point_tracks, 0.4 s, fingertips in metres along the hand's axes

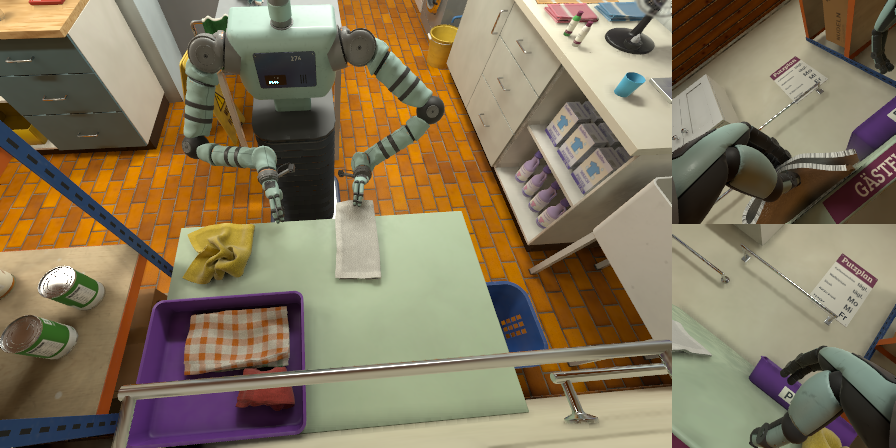R -169 -26 948, 25 93 28, 6 27 -96, 63, tips 12 1 105, 18 77 105, 3 77 105. L 67 -67 1012, -13 98 -13, -3 13 99, 2, tips 13 -33 103, 18 -48 105, 4 -49 105. Base. Camera 1716, 1 -50 -86
0: (268.5, 177.3, 0.915)
1: (282.0, 211.5, 0.988)
2: (279.2, 218.2, 0.908)
3 thumb: (0.012, 0.001, 0.105)
4 index: (0.018, 0.077, 0.105)
5 middle: (0.003, 0.077, 0.105)
10: (359.8, 167.9, 1.028)
11: (355.0, 203.3, 1.023)
12: (355.7, 202.0, 1.001)
13 thumb: (0.013, -0.033, 0.103)
14 index: (0.018, -0.048, 0.105)
15 middle: (0.004, -0.049, 0.105)
base: (0.000, 0.000, 0.000)

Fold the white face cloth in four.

0: (268.4, 177.2, 0.915)
1: (282.0, 211.5, 0.988)
2: (279.1, 218.1, 0.908)
3 thumb: (0.012, 0.002, 0.105)
5 middle: (0.003, 0.078, 0.105)
10: (360.9, 159.7, 1.000)
11: (355.5, 196.3, 1.008)
12: (356.2, 195.7, 0.988)
13 thumb: (0.016, -0.057, 0.091)
14 index: (0.016, -0.029, 0.097)
15 middle: (0.004, -0.039, 0.101)
